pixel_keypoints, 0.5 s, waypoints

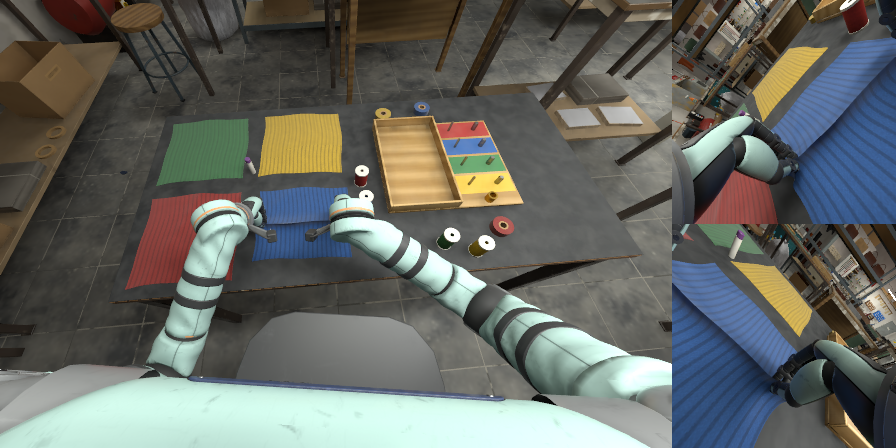R 14 -11 622, 1 45 89, -3 -89 45, 0, tips 14 34 103, 18 45 105, 5 45 105. L -187 -6 620, 1 44 90, 3 90 -44, 0, tips 14 -31 104, 18 -41 105, 4 -37 103. Base. Camera 584, -1 -45 -89

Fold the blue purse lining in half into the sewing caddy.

R505434420t504529484i498478488m500489494 L403438420420488434421477435t504466482i496524486m501509495 B500500500
